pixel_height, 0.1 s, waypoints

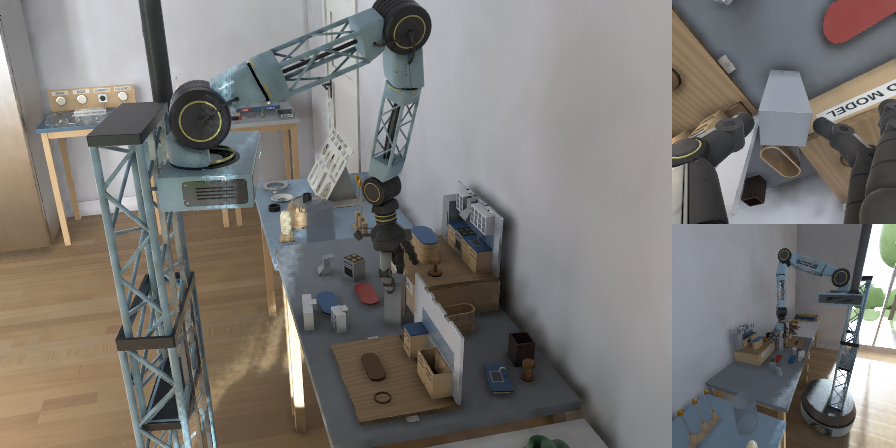R 139 899 1667, 13 99 -4, 36 -1 93, 69, tips 0 -47 176, 30 110 169, 0 45 178, -30 110 169. Base. Camera 1046, -1 40 92, 100 3 0

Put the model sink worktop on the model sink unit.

R394275152499501499508t500495500i500514489m500505500r500514489 B500500500
